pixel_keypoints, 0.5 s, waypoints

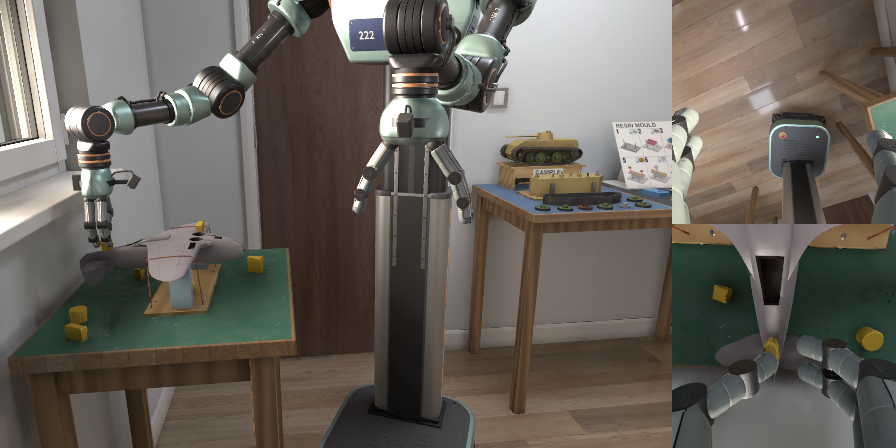R -485 27 1048, -1 96 27, 19 27 -94, 15, tips 0 -14 141, 12 18 147, -12 19 146. L 104 -24 692, 1 96 26, -94 -8 33, 126, tips 0 75 145, 12 -74 147, -12 -74 147. Base. Camera 428, -1 -96 -26

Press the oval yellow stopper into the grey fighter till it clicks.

R260420496272499507265512482t500478508i500506500m500506500 L573343496520470497625481496 B500500501
